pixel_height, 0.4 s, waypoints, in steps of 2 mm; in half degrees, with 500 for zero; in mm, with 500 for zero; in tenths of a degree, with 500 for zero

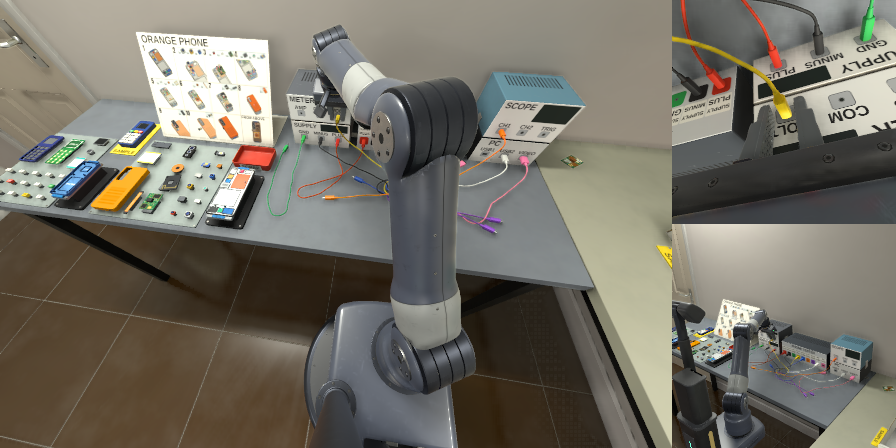R 5 402 649, 6 90 42, -99 0 15, 23. Base. Camera 1355, 0 84 54, 100 0 0

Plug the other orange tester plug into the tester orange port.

R336114483500499500500 B500500500
